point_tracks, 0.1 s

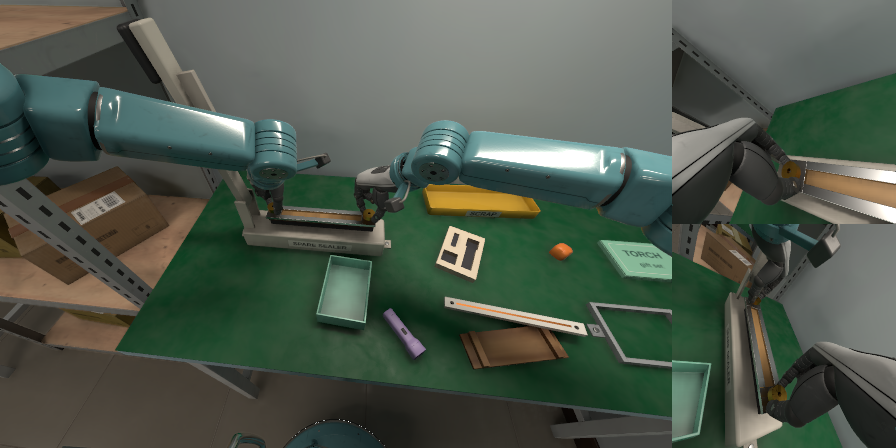R 73 -25 559, 1 66 75, -62 -58 52, 10, tips 16 29 124, 16 65 125, 6 44 67. L -142 -42 574, 1 66 75, 63 58 -52, 10, tips 14 -29 124, 15 -64 125, 7 -43 67. Base. Camera 512, 0 -66 -75
0: (374.3, 166.3, 0.469)
1: (373.1, 215.5, 0.551)
2: (363.8, 208.0, 0.567)
3: (0.016, 0.029, 0.124)
4: (0.016, 0.065, 0.125)
5: (0.006, 0.044, 0.067)
10: (259.8, 158.8, 0.484)
11: (275.3, 207.8, 0.566)
12: (268.7, 200.6, 0.582)
13: (0.014, -0.029, 0.124)
14: (0.015, -0.064, 0.125)
15: (0.007, -0.043, 0.067)
base: (0.000, 0.000, 0.000)

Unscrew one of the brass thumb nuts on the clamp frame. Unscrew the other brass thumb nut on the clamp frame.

0: (374.1, 166.4, 0.469)
1: (372.4, 213.3, 0.556)
2: (364.2, 210.0, 0.563)
3: (0.017, 0.048, 0.118)
4: (0.018, 0.047, 0.119)
5: (0.006, 0.044, 0.064)
10: (260.3, 158.9, 0.484)
11: (275.5, 205.8, 0.571)
12: (268.5, 202.7, 0.577)
13: (0.017, -0.047, 0.118)
14: (0.018, -0.044, 0.118)
15: (0.007, -0.043, 0.064)
